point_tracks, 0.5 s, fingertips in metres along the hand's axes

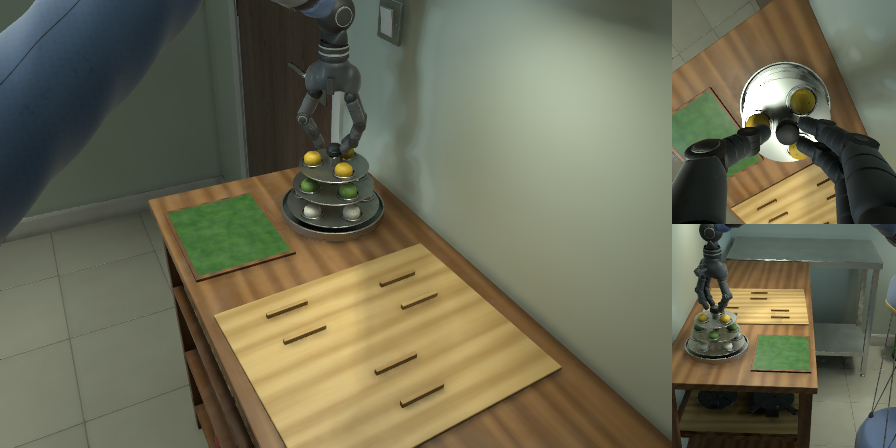R -8 -178 1183, -2 82 57, 99 8 -8, 34, tips 0 -29 177, 15 28 178, -15 28 178. Base. Camera 710, 3 -82 -57
0: (332.3, 85.3, 1.114)
1: (318.8, 138.6, 1.186)
2: (344.0, 140.3, 1.181)
3 thumb: (0.000, -0.029, 0.177)
4 index: (0.015, 0.028, 0.178)
5 middle: (-0.015, 0.028, 0.178)
base: (0.000, 0.000, 0.000)

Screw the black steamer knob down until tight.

0: (332.6, 85.8, 1.115)
1: (322.1, 138.9, 1.187)
2: (341.0, 140.8, 1.182)
3 thumb: (0.000, -0.019, 0.176)
4 index: (0.015, 0.019, 0.178)
